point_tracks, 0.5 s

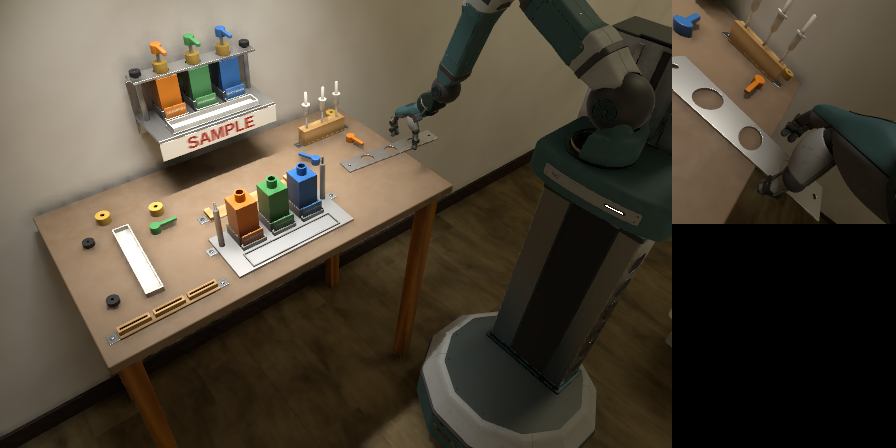R 203 -254 1544, -1 74 67, -59 -55 59, 73, tips 15 3 125, 21 91 125, 4 91 125. Base. Camera 1720, 2 -74 -67
0: (407.6, 101.4, 1.463)
1: (413.9, 144.7, 1.516)
2: (392.9, 130.7, 1.571)
3: (0.015, 0.003, 0.125)
4: (0.021, 0.091, 0.125)
5: (0.004, 0.091, 0.125)
base: (0.000, 0.000, 0.000)

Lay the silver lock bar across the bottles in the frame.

0: (407.6, 102.2, 1.467)
1: (413.9, 145.4, 1.520)
2: (392.9, 131.3, 1.575)
